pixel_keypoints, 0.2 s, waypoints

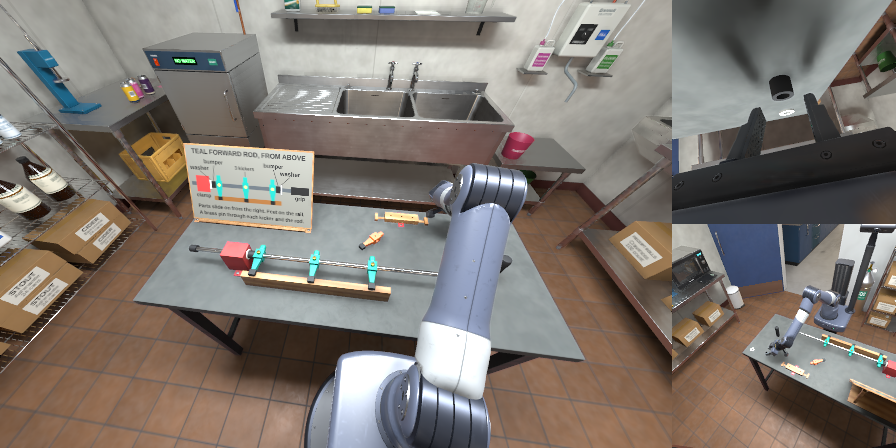R 500 -7 850, 70 40 59, -13 -74 66, 46. Base. Head 8 48. Camera 1526, 0 -67 -74

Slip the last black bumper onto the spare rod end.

R618477509 B500500500
